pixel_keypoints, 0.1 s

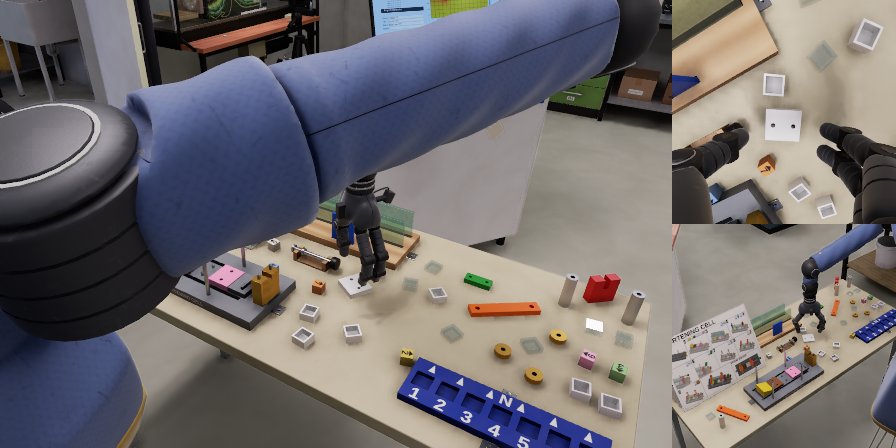R 44 82 1102, -1 86 52, 46 47 -76, 87, tips 0 -55 176, 15 54 178, -15 54 178. Base. Camera 727, 2 -85 -53

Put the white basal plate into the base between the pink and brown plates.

R521485502507537504533578500t500500500i500500500m500500500
